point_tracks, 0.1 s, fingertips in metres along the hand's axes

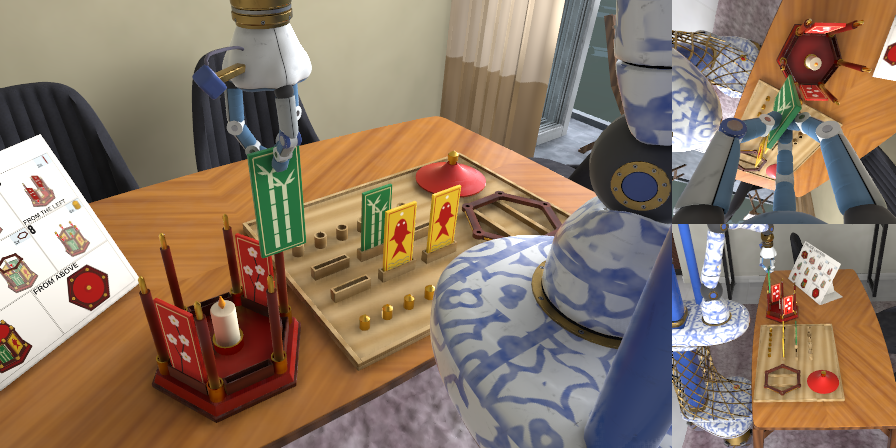R -71 -79 602, 1 83 56, -51 -48 71, 0, tips 0 -11 146, 5 5 145, -5 5 145. Base. Camera 1366, -1 -82 -57
0: (264.5, 49.9, 0.534)
1: (277.8, 158.5, 0.594)
2: (270.2, 151.7, 0.609)
3 thumb: (0.000, -0.011, 0.146)
4 index: (0.005, 0.005, 0.145)
5 middle: (-0.005, 0.005, 0.145)
base: (0.000, 0.000, 0.000)

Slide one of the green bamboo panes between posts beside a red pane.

0: (229.4, 43.4, 0.502)
1: (254.0, 165.8, 0.549)
2: (233.8, 146.1, 0.589)
3 thumb: (0.000, 0.019, 0.125)
4 index: (-0.026, -0.015, 0.114)
5 middle: (0.026, -0.015, 0.113)
